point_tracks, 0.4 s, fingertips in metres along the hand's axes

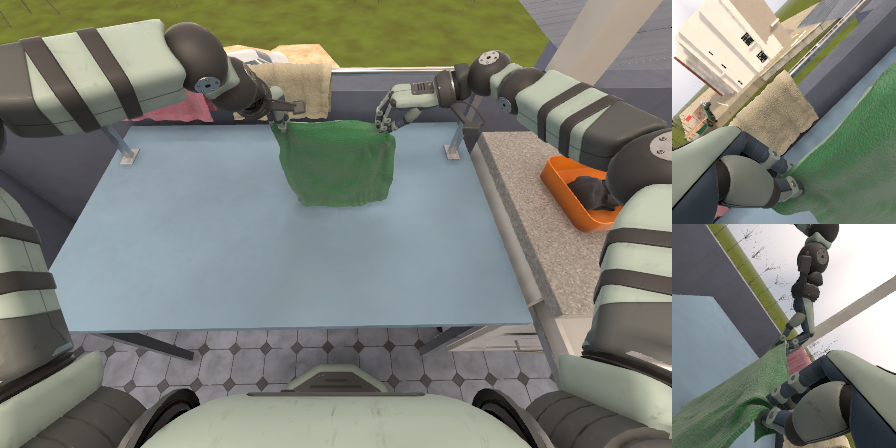R 102 -202 588, -44 40 80, -90 -24 -37, 3, tips 12 29 104, 18 43 106, 3 46 109, -10 39 103. L -107 -202 586, 15 44 89, 0 90 -45, 0, tips 12 -36 105, 18 -44 106, 3 -43 106, -11 -39 102. Base. Head 0 57. Camera 1474, 0 -54 -84
0: (423.4, 80.1, 0.492)
1: (388.1, 128.5, 0.592)
2: (379.1, 124.6, 0.584)
3 thumb: (0.012, 0.029, 0.104)
4 index: (0.018, 0.043, 0.106)
5 middle: (0.003, 0.046, 0.109)
6 ring: (-0.010, 0.039, 0.103)
10: (261.6, 73.5, 0.479)
11: (283.0, 129.6, 0.581)
12: (283.9, 122.5, 0.590)
13 thumb: (0.012, -0.036, 0.105)
14 index: (0.018, -0.044, 0.106)
15 middle: (0.003, -0.043, 0.106)
16 ring: (-0.011, -0.039, 0.102)
base: (0.000, 0.000, 0.000)
head: (0.000, 1.000)

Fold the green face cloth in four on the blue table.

0: (423.7, 83.0, 0.495)
1: (388.5, 130.6, 0.595)
2: (380.5, 127.2, 0.588)
3 thumb: (0.018, 0.068, 0.082)
4 index: (0.014, 0.017, 0.091)
5 middle: (0.005, 0.027, 0.097)
6 ring: (-0.010, 0.038, 0.102)
10: (260.6, 76.8, 0.482)
11: (282.1, 132.0, 0.584)
12: (282.8, 124.9, 0.593)
13 thumb: (0.018, -0.075, 0.080)
14 index: (0.015, -0.019, 0.093)
15 middle: (0.004, -0.030, 0.098)
16 ring: (-0.011, -0.038, 0.102)
